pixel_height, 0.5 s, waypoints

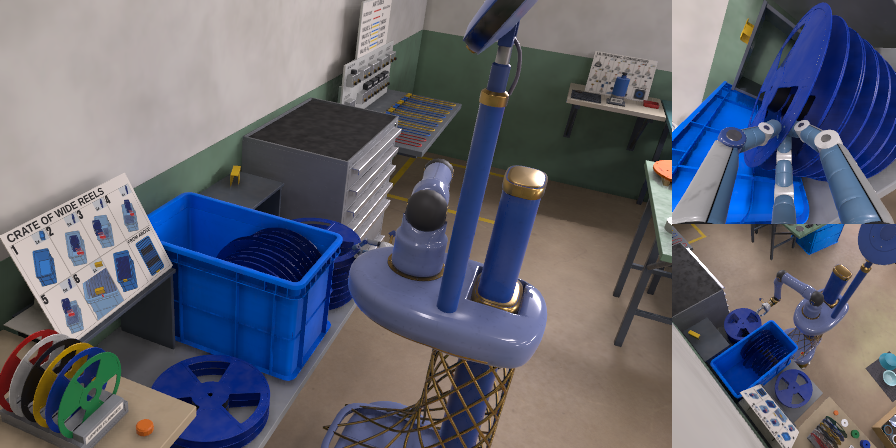R 180 1094 1853, -91 19 36, 18 98 -8, 3, tips 0 -12 147, 7 4 148, -7 4 148. Base. Camera 1293, 5 47 88, 100 -10 0

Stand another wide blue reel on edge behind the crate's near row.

R361200384492473468550t500539470i460477452m541476451 B500500500
